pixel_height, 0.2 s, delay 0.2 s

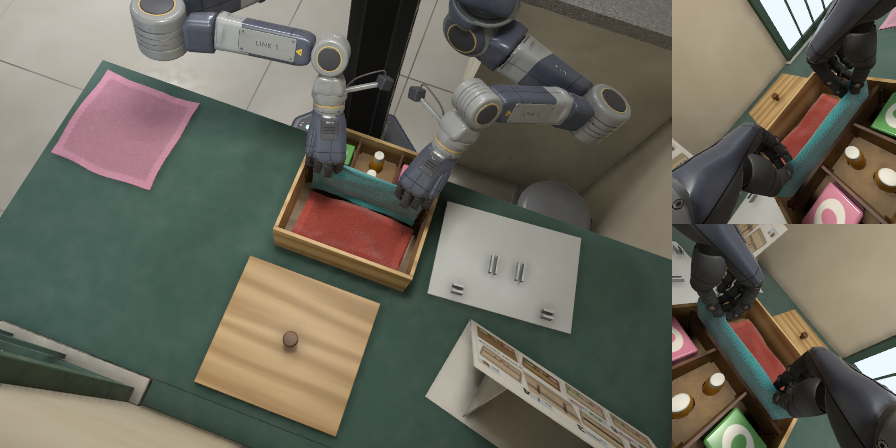R 57 979 504, 0 100 0, 1 0 -100, 0, tips 16 38 125, 24 53 127, 4 51 127, -13 47 122, -27 49 110. L 212 978 449, 0 100 1, 63 -1 77, 0, tips 17 -44 122, 21 -60 126, 4 -56 125, -12 -52 122, -27 -54 110. Base. Camera 1130, 6 93 36, 100 -7 0

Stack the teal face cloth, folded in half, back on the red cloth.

R328177135498500500500t502527488i496484493m501490495r500501500l500500500 L403203135498500501501t501486494i499514495m500505498r500500500l500500500 B500500500
